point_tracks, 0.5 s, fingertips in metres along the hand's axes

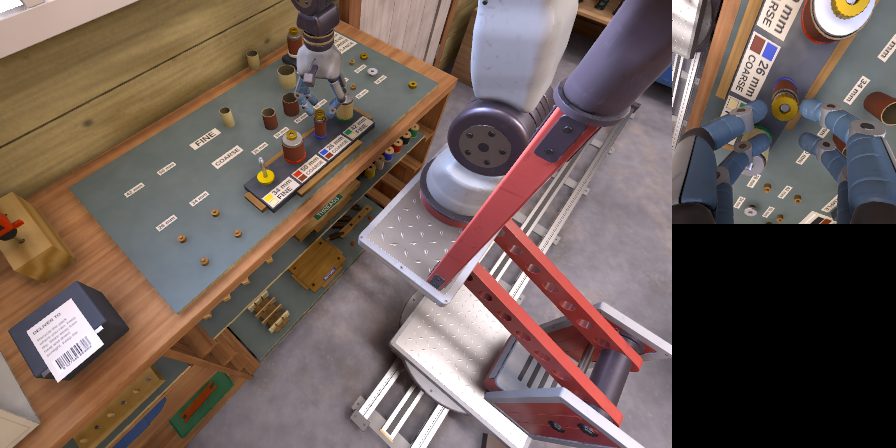R -33 -280 745, 0 50 87, -98 -17 10, 29, tips 19 -22 146, 18 22 147, -18 22 147, -18 -22 147. Base. Camera 1444, 1 -49 -87
0: (318.6, 56.5, 0.641)
1: (331.0, 106.4, 0.742)
2: (311.0, 103.6, 0.747)
3 thumb: (0.019, -0.022, 0.146)
4 index: (0.018, 0.022, 0.147)
5 middle: (-0.018, 0.022, 0.147)
6 ring: (-0.018, -0.022, 0.147)
base: (0.000, 0.000, 0.000)

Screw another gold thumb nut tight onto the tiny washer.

0: (313.5, 57.0, 0.640)
1: (325.6, 102.7, 0.749)
2: (306.8, 108.3, 0.739)
4 index: (0.018, 0.023, 0.147)
5 middle: (-0.018, 0.022, 0.146)
6 ring: (-0.018, -0.021, 0.146)
